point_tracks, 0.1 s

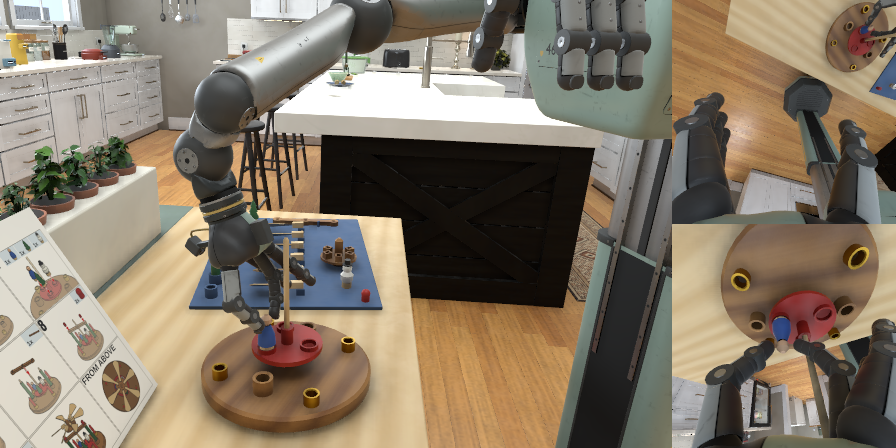R -100 126 753, 32 93 20, 45 -33 83, 21, tips 0 -20 145, 23 96 134, 0 19 147, -23 97 135. L 153 -128 417, -3 94 34, -27 -33 90, 126, tips 0 76 145, 23 -74 147, 0 -74 147, -23 -74 147. Base. Camera 493, 3 -94 -34
0: (233.3, 233.9, 0.730)
1: (255.3, 320.3, 0.736)
2: (271.8, 306.4, 0.771)
3: (0.000, -0.020, 0.145)
4: (0.023, 0.096, 0.134)
5: (0.000, 0.019, 0.147)
6: (-0.023, 0.097, 0.135)
10: (560.0, -121.7, 0.377)
11: (484.1, 52.9, 0.483)
12: (600.4, 64.0, 0.351)
13: (0.000, 0.076, 0.145)
14: (0.023, -0.074, 0.147)
15: (0.000, -0.074, 0.147)
16: (-0.023, -0.074, 0.147)
base: (0.000, 0.000, 0.000)

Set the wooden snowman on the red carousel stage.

0: (232.9, 233.2, 0.730)
1: (254.8, 319.8, 0.735)
2: (271.6, 305.7, 0.771)
3: (0.000, -0.022, 0.145)
4: (0.023, 0.101, 0.130)
5: (0.000, 0.020, 0.147)
6: (-0.023, 0.101, 0.131)
10: (560.0, -121.7, 0.377)
11: (484.1, 52.9, 0.483)
12: (600.3, 63.8, 0.351)
